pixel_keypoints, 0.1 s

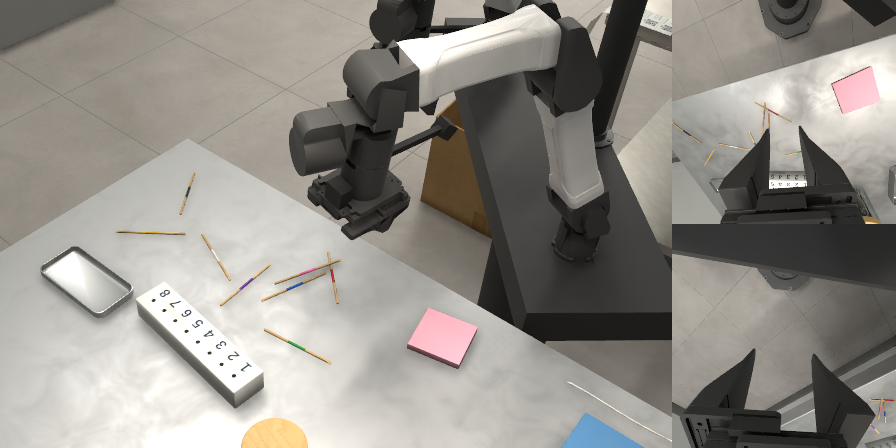R 157 -220 1394, -8 73 68, 9 68 -73, 75. L 54 -11 1101, -12 64 76, 64 63 -43, 39. Camera 885, 4 -73 -68

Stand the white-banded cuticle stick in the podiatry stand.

R601216500 L515407511514506521486478508
